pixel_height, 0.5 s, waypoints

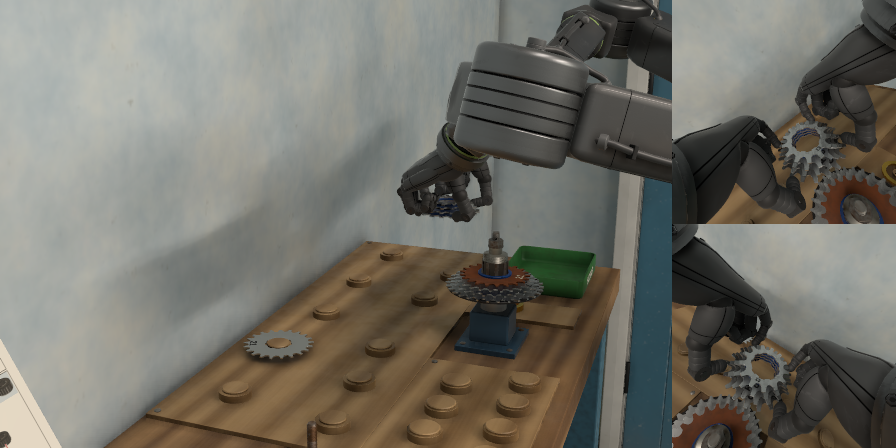R 154 334 1207, -10 97 -24, -93 0 36, 26, tips 9 14 90, 13 68 91, 6 37 57, -8 35 50, -18 34 45. L 127 331 1149, 14 96 23, 83 1 -55, 27, tips 14 -12 91, 13 -67 92, 5 -37 62, -8 -34 55, -18 -33 50. Base. Camera 498, 0 28 96, 100 1 0

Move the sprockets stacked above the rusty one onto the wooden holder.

R339219135500500501485t504503500i501494499m500500500r500500499l500500500 L319230135500500501485t502497499i501504500m500500500r500500499l500500499 B500500500
